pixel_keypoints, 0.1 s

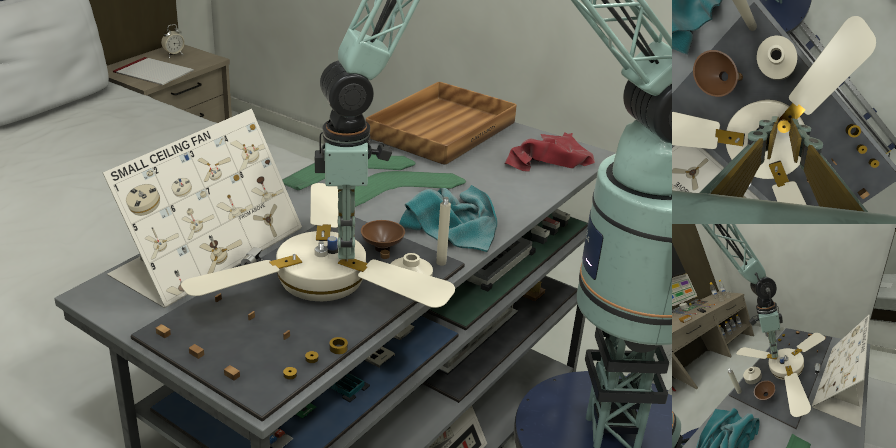R 21 40 1807, 1 86 52, -1 52 -86, 23. Base. Camera 1885, 0 -86 -51

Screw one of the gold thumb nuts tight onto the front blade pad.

R509454501509525498509536505 B500500500
